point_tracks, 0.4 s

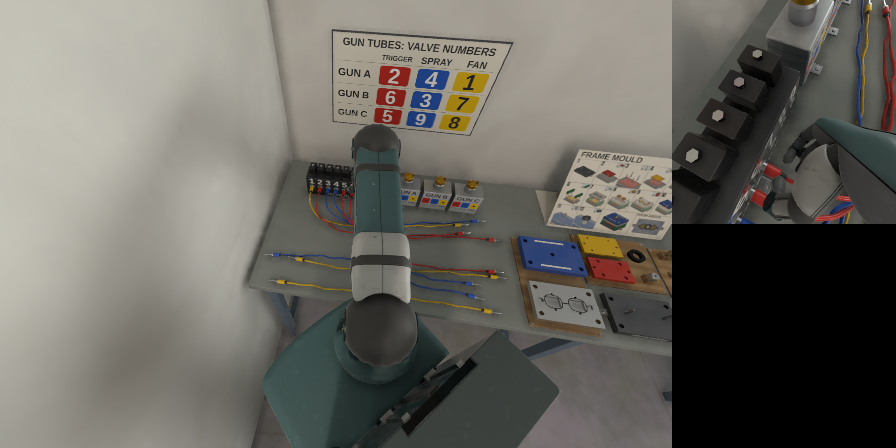R 67 -118 1177, -53 -4 84, 73 48 48, 12, tips 18 28 106, 17 66 108, 7 44 66. Base. Head -37 55. Camera 953, 0 -57 -82
0: (370.2, 192.5, 1.076)
1: (348.7, 192.0, 1.170)
2: (354.2, 196.1, 1.185)
3: (0.018, 0.028, 0.106)
4: (0.017, 0.066, 0.108)
5: (0.007, 0.044, 0.066)
base: (0.000, 0.000, 0.000)
head: (-0.638, 0.961)

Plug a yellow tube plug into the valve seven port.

0: (367.3, 200.9, 1.011)
1: (342.8, 202.9, 1.099)
2: (349.4, 205.0, 1.117)
3: (0.018, 0.027, 0.107)
4: (0.018, 0.066, 0.108)
5: (0.007, 0.044, 0.074)
